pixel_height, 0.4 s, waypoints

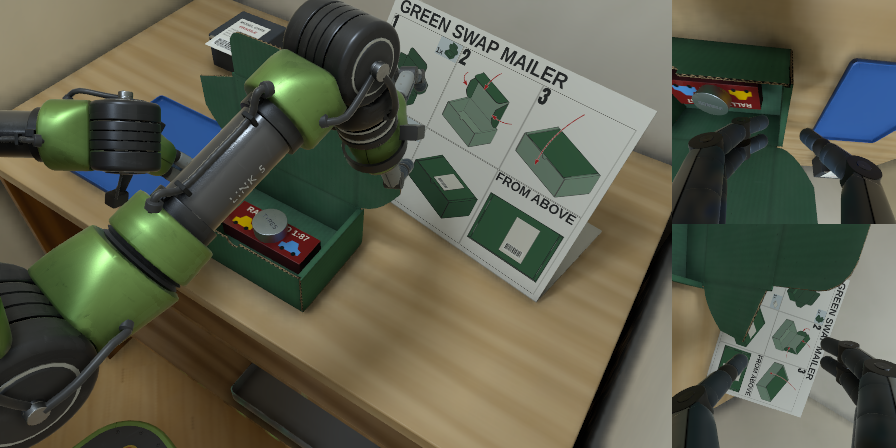R 86 459 557, 37 56 74, 2 -81 59, 79, tips 0 -49 146, 12 48 147, -12 48 147. L -218 609 627, 30 85 44, -83 0 56, 34, tips 0 26 145, 12 -25 147, -12 -25 147. Base. Camera 724, 0 75 66, 100 0 0

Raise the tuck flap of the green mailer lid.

R362108262500500500501t500500500i500500500m500500500 L195183085500500500477t500483494i500514496m500514496 B500500500
